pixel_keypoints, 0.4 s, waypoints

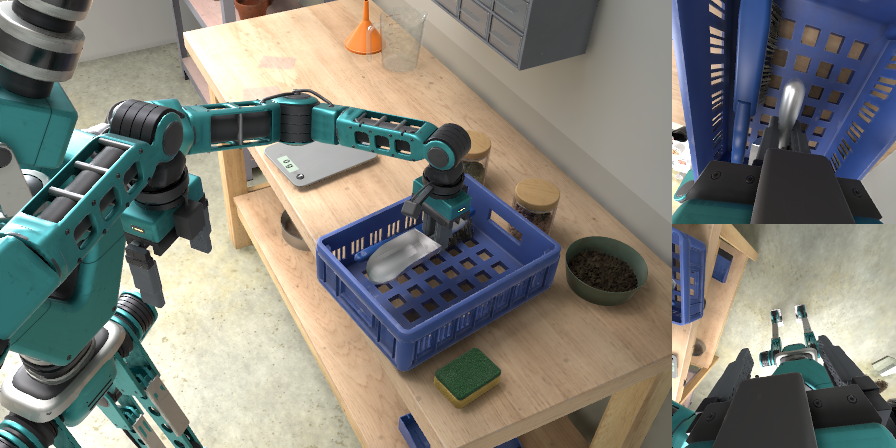R -200 56 912, 1 74 67, -43 61 -67, 94. L 180 29 1304, 0 74 68, 61 54 -59, 17. Camera 1008, 0 -74 -67

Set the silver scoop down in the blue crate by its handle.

R326456500 L601488533599563534592555527
